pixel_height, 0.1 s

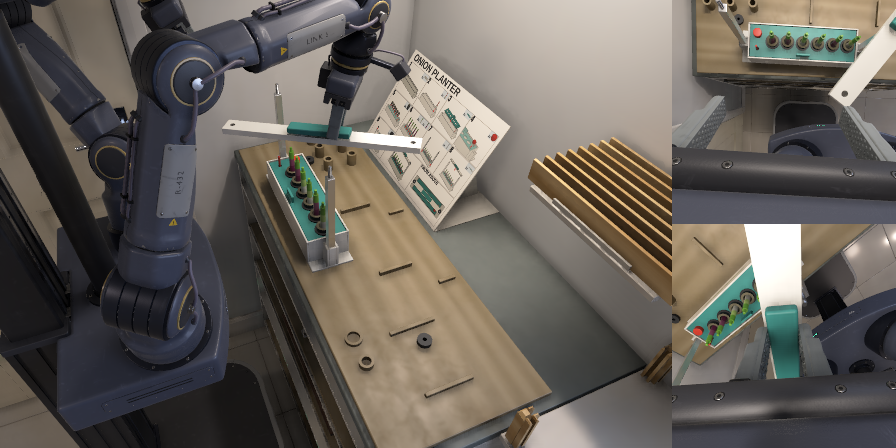R -1 501 788, -19 98 0, -23 -4 -97, 27. L -261 418 914, 38 92 14, 34 0 -94, 110. Base. Camera 854, 0 69 73, 100 0 0

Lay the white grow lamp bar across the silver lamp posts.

R330120356501518500473 L198053436500500500500 B500500500
